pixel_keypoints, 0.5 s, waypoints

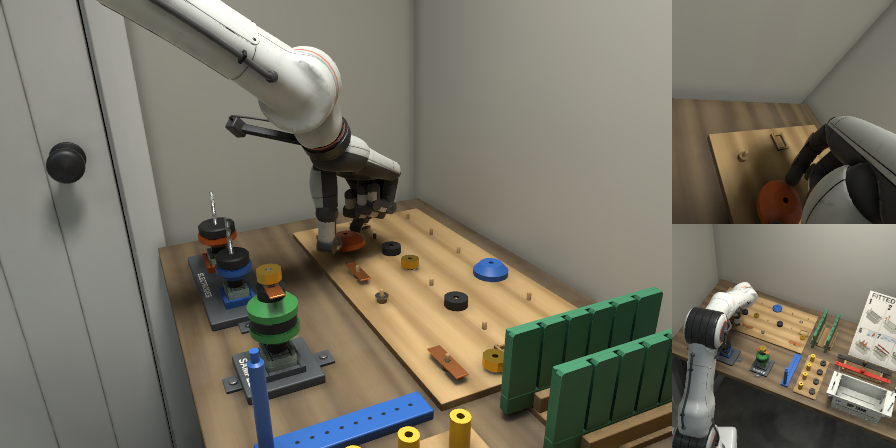R 17 27 848, 6 92 39, 47 -37 80, 29, tips 24 32 157, 23 101 159, 9 64 90, -15 61 80, -31 59 73. Camera 1228, -5 -92 -38

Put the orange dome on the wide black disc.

R401306408403436425415425414t499508498i501493498m500500499r500500500l500500499
